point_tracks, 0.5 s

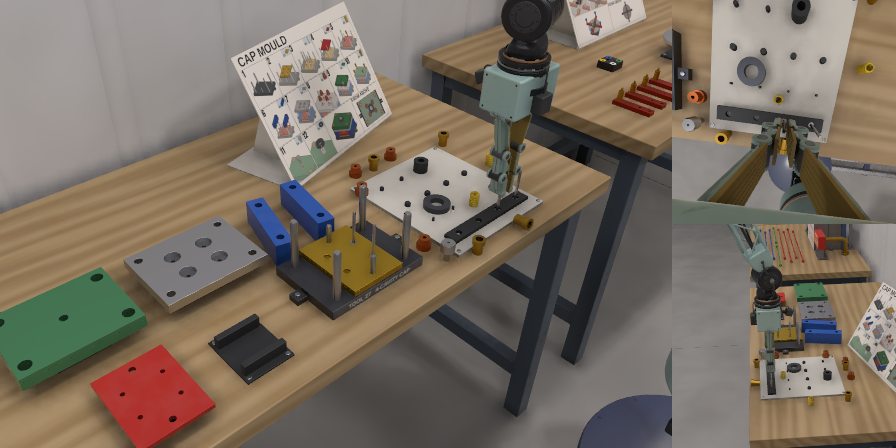R 326 -84 1300, 0 80 59, 75 -39 54, 10. Camera 780, 0 -80 -60
0: (510.9, 126.1, 1.229)
1: (496.4, 183.3, 1.292)
2: (505.8, 177.7, 1.308)

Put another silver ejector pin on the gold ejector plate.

0: (512.0, 120.3, 1.222)
1: (498.9, 177.2, 1.288)
2: (505.2, 173.5, 1.298)
